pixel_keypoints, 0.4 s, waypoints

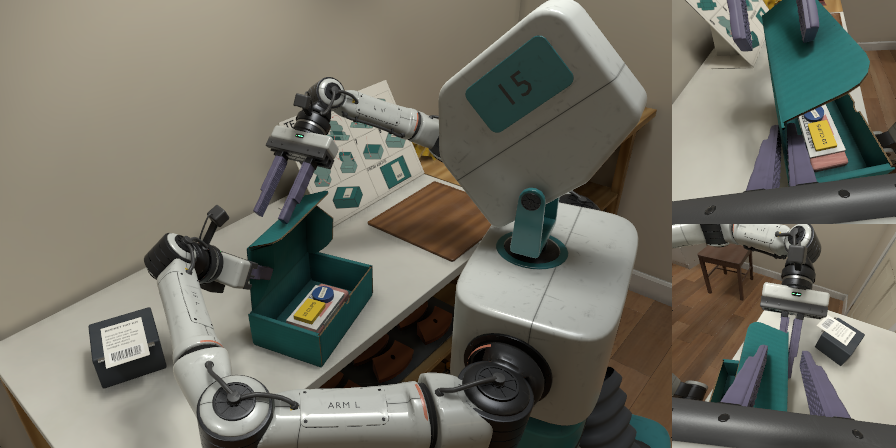R -118 -22 1078, -38 89 -24, -86 -25 44, 45. L -142 92 1114, 43 15 89, 86 24 -45, 9. Base. Camera 1606, -5 -85 -52

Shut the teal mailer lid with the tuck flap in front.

R463425515454515514424502516 L388560501430571503421566500 B500500500
